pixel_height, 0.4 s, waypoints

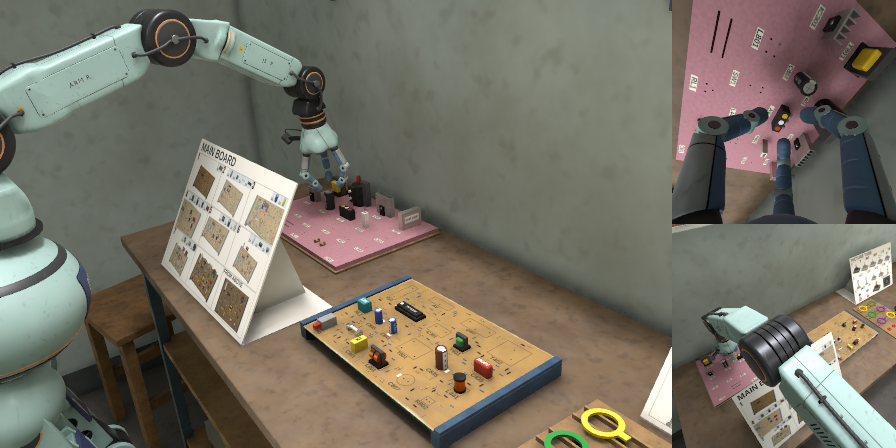R -67 518 1443, 13 99 9, 85 -15 50, 42, tips 0 -29 147, 26 15 146, -25 14 147. Base. Camera 626, -4 40 92, 100 9 0

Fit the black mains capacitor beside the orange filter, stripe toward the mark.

R326182088501496497501t500500500i500500500m500500500 B500500500
